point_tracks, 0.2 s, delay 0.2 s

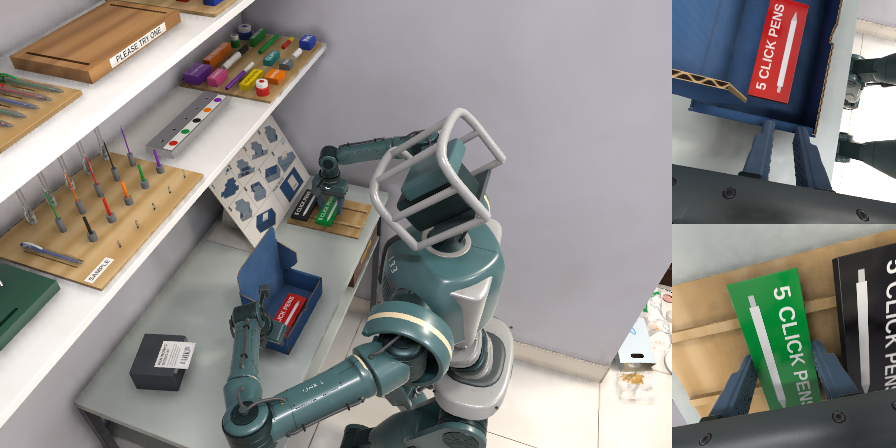R -19 -53 1825, 1 73 68, -95 -21 24, 55. L -158 287 1387, 17 38 91, 93 24 -27, 21. Base. Camera 1984, -1 -73 -68
0: (328.7, 179.3, 1.743)
1: (339.9, 209.6, 1.816)
2: (318.9, 205.1, 1.834)
10: (259.4, 325.1, 1.278)
11: (280.5, 337.3, 1.381)
12: (266.2, 332.5, 1.392)
base: (0.000, 0.000, 0.000)

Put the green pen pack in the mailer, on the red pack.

0: (328.3, 168.5, 1.714)
1: (339.1, 199.5, 1.787)
2: (319.0, 195.4, 1.804)
10: (260.0, 327.5, 1.286)
11: (280.8, 340.1, 1.389)
12: (266.7, 335.5, 1.400)
